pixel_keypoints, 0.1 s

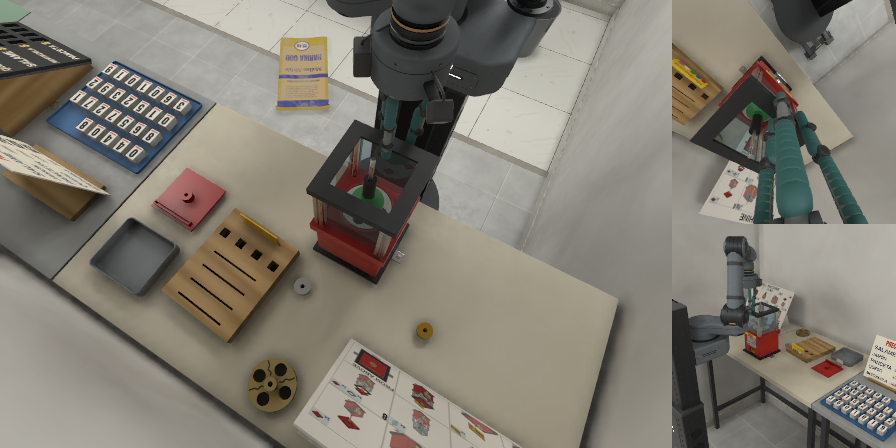R 95 -139 589, 2 41 91, 50 -79 34, 38. Base. Camera 754, -1 -41 -91

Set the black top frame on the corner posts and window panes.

R567292508549391508562359504
